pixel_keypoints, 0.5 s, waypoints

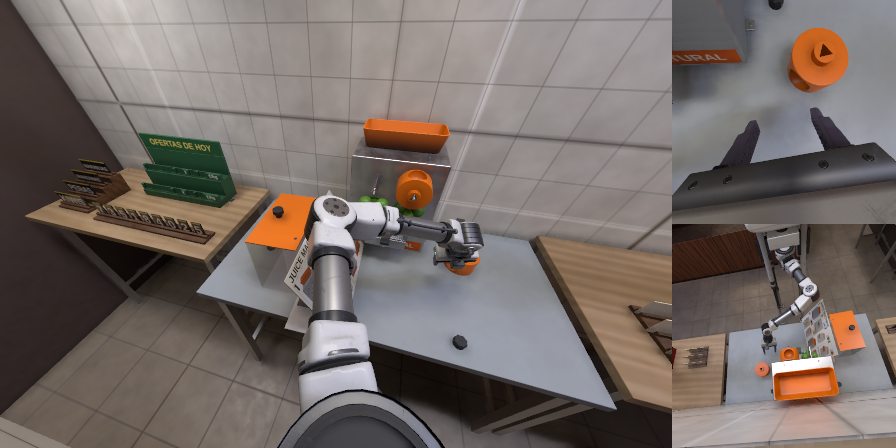R 382 128 760, 24 42 87, 97 -6 -24, 72. Base. Camera 717, 0 -76 -65

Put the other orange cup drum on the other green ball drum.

R619538500596555500626554500 B518486500
